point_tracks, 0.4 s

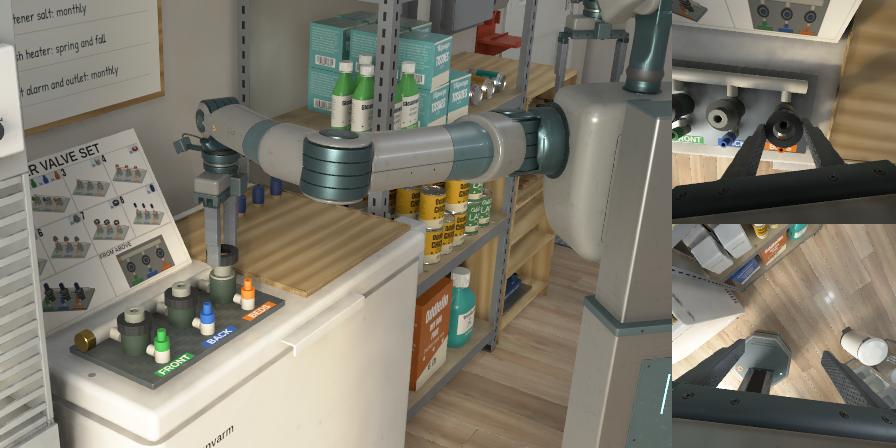R 581 -315 2124, -3 92 39, 97 -6 22, 128. L -212 52 1707, -4 92 40, 32 -36 87, 59. Base. Camera 1691, 4 -92 -40
0: (592.9, 35.3, 2.077)
1: (556.0, 87.8, 2.108)
2: (614.3, 86.2, 2.141)
10: (220.5, 190.9, 1.659)
11: (230.4, 242.8, 1.741)
12: (212.0, 259.4, 1.672)
base: (0.000, 0.000, 0.000)

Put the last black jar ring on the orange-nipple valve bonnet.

0: (592.9, 35.2, 2.077)
1: (556.0, 87.7, 2.108)
2: (614.2, 86.2, 2.141)
10: (221.0, 204.5, 1.669)
11: (230.4, 255.8, 1.750)
12: (212.9, 272.1, 1.684)
